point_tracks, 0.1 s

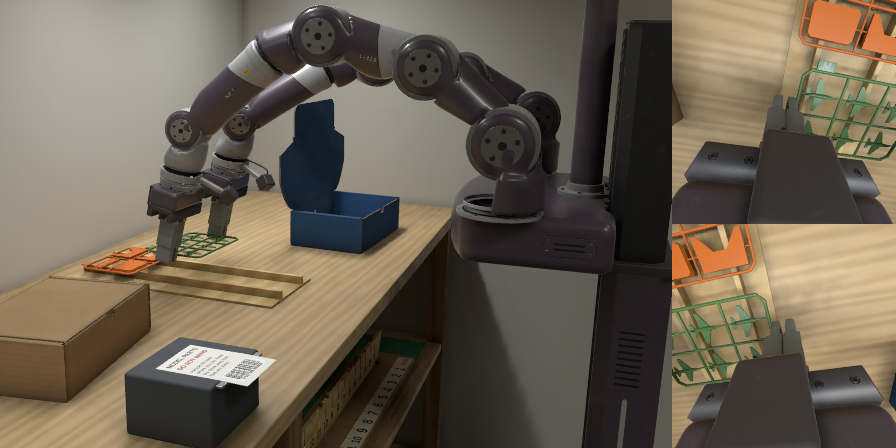R -228 15 1530, -22 92 31, 36 -22 91, 5. L -290 51 1367, -23 93 29, 35 -20 92, 5. Base. Camera 447, 2 -97 -23
0: (227.2, 171.9, 1.492)
1: (212.8, 232.5, 1.518)
2: (219.4, 229.4, 1.541)
10: (177.9, 186.9, 1.332)
11: (169.7, 251.3, 1.378)
12: (161.8, 254.7, 1.355)
base: (0.000, 0.000, 0.000)

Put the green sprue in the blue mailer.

0: (243.3, 156.8, 1.504)
1: (228.3, 217.5, 1.527)
2: (235.3, 214.5, 1.554)
10: (196.8, 170.0, 1.348)
11: (190.0, 233.9, 1.397)
12: (181.4, 237.6, 1.371)
